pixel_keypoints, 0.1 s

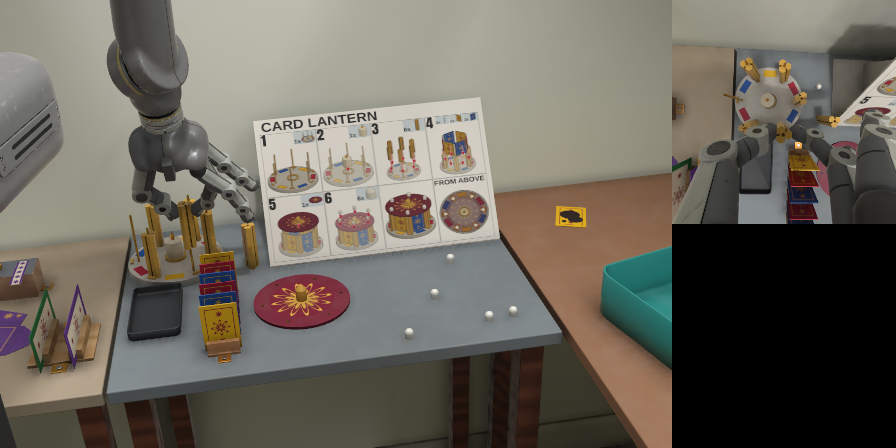R -236 -27 1290, 3 66 75, 99 -13 7, 14, tips 0 -20 175, 30 108 170, 0 17 177, -30 95 175. Camera 688, -6 -88 -46

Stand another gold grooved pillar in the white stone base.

R337415510344496510357494509t500512495i500500500m500482493r500500500
